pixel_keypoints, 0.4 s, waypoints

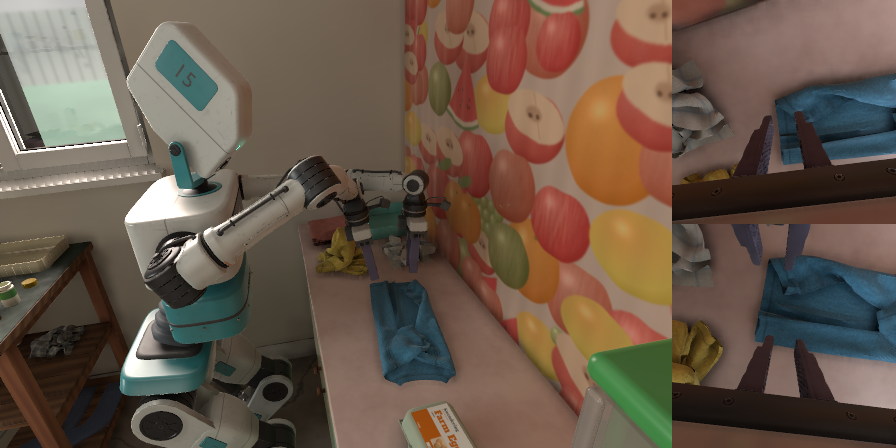R 109 141 1145, 28 89 37, 2 37 -93, 31. L 227 124 1175, 3 92 38, 2 38 -92, 32. Base. Camera 701, -8 -90 -43

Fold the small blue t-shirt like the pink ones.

R527523536536567534538580536 L576517508576577509572564508 B500500500
